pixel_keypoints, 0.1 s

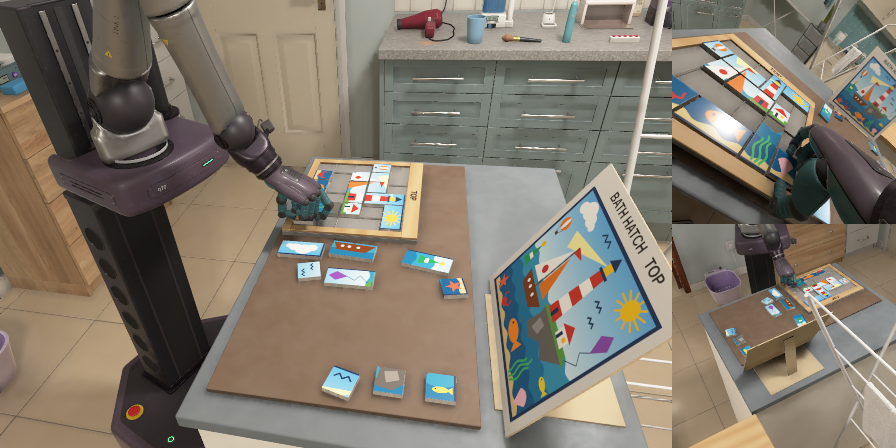R -63 -6 975, 5 81 58, 98 7 -18, 23, tips 16 21 106, 17 72 108, 6 45 62, -10 43 56, -22 42 51. Camera 579, -5 -81 -58

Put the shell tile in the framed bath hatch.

R463418500462493499475494501t501505499i501495499m500500500r500499500l501499500
